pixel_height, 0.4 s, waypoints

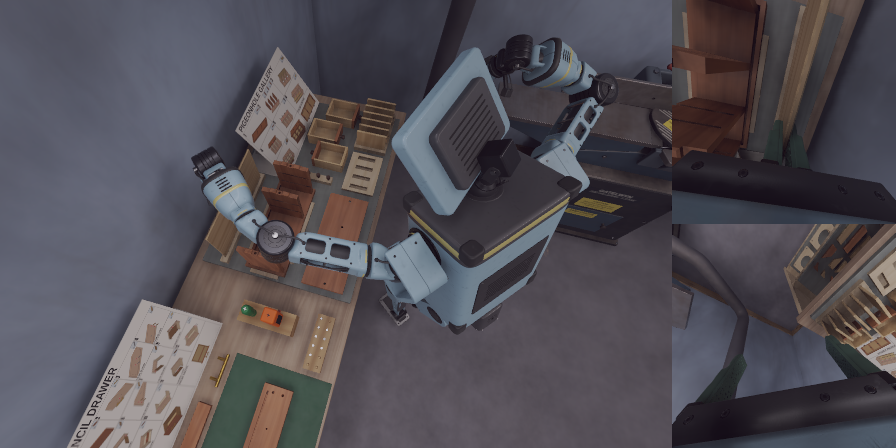R 448 868 871, -23 91 35, -84 -1 -54, 110. L -390 976 510, -3 100 1, -96 -3 28, 6. Base. Camera 1182, -3 92 38, 100 3 0

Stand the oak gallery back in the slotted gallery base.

R472084314 L246198221499500499494 B500500500
